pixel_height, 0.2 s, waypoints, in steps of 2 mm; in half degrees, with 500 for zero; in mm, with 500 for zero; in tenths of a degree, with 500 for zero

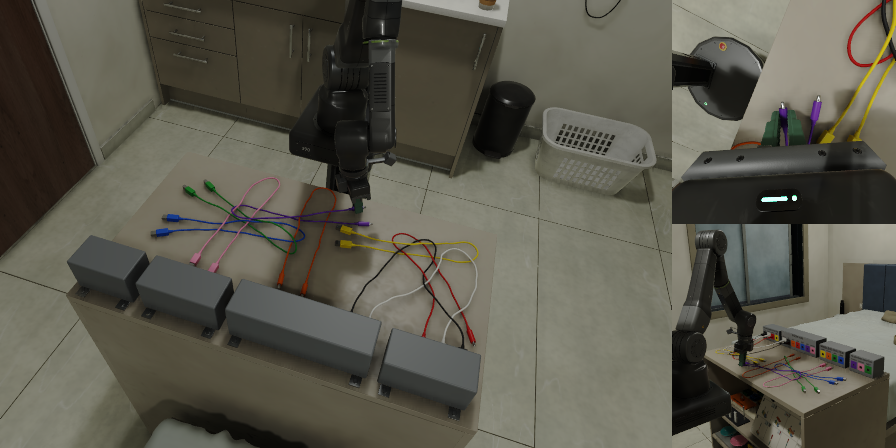R 120 865 859, 17 98 4, 23 0 -97, 10. Base. Camera 1739, 5 74 67, 100 -7 0

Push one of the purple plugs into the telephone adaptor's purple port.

R350199450500510500490 B500500500
